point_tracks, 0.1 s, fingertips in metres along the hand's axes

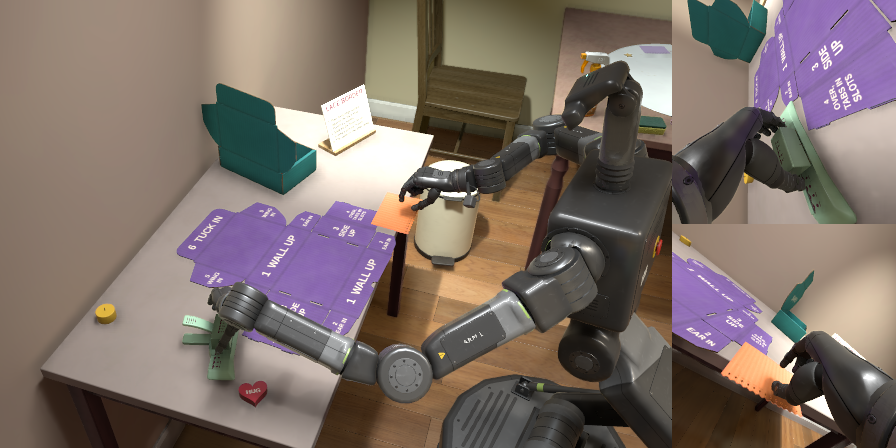R 191 -56 1672, -48 57 67, -82 -56 -11, 13, tips 15 27 124, 16 66 125, 6 44 74, -10 40 66, -22 39 60. L -234 219 1333, -44 68 58, -2 64 -77, 85, tips 15 3 125, 21 -97 126, 4 -97 125, -12 -98 122, -27 -95 107. Base. Camera 1861, 2 -77 -64
0: (435.0, 173.0, 1.591)
1: (413.1, 205.0, 1.673)
2: (403.0, 197.8, 1.670)
3 thumb: (0.015, 0.027, 0.124)
4 index: (0.016, 0.066, 0.125)
5 middle: (0.006, 0.044, 0.074)
6 ring: (-0.010, 0.040, 0.066)
7 little: (-0.022, 0.039, 0.060)
10: (243.2, 292.2, 1.263)
11: (218.7, 348.1, 1.292)
12: (226.6, 309.2, 1.373)
13 thumb: (0.015, 0.003, 0.125)
14 index: (0.021, -0.097, 0.126)
15 middle: (0.004, -0.097, 0.125)
16 ring: (-0.012, -0.098, 0.122)
17 little: (-0.027, -0.095, 0.107)
base: (0.000, 0.000, 0.000)

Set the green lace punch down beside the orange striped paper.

0: (447.9, 180.2, 1.591)
1: (418.8, 207.4, 1.672)
2: (410.1, 199.1, 1.664)
4 index: (0.015, 0.066, 0.126)
6 ring: (-0.010, 0.041, 0.066)
10: (243.3, 292.4, 1.263)
11: (218.8, 348.1, 1.293)
12: (226.6, 309.4, 1.373)
13 thumb: (0.015, 0.004, 0.125)
17 little: (-0.028, -0.098, 0.105)
